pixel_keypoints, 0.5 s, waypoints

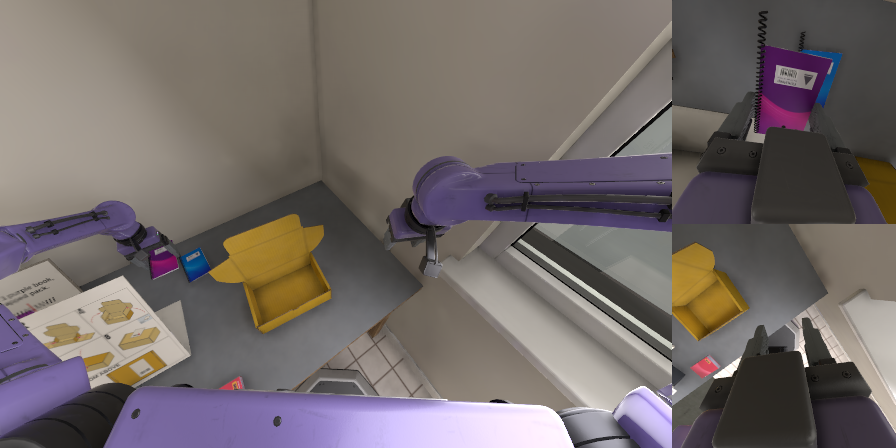R 144 38 495, -3 40 92, 99 -10 8, 50. L -574 114 735, -1 62 79, 84 -42 34, 78. Base. Camera 754, 0 -62 -79

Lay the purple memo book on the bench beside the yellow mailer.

R584490499548527499579521499 L319520428360544436329564440
